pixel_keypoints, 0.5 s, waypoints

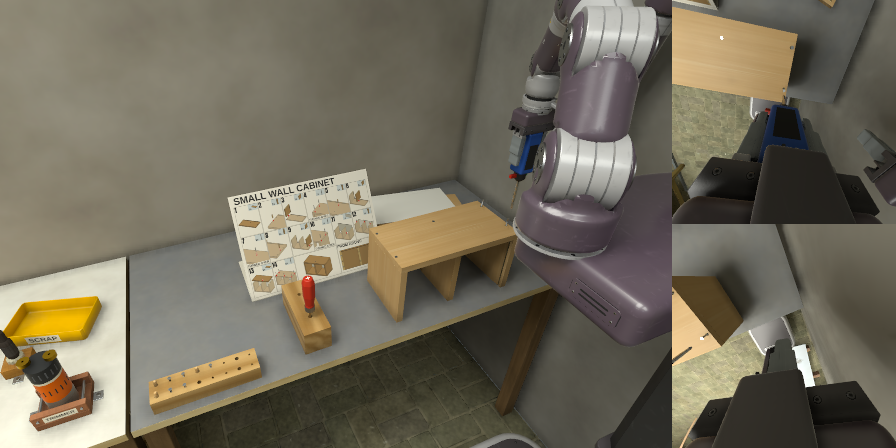R 656 -127 1103, 1 83 56, 99 -11 13, 0. L 464 -164 1036, 1 82 57, 93 -22 30, 46. Base. Camera 1659, -2 -82 -57

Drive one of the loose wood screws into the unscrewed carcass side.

R762363500 L696342513692408510674414513 B500500500
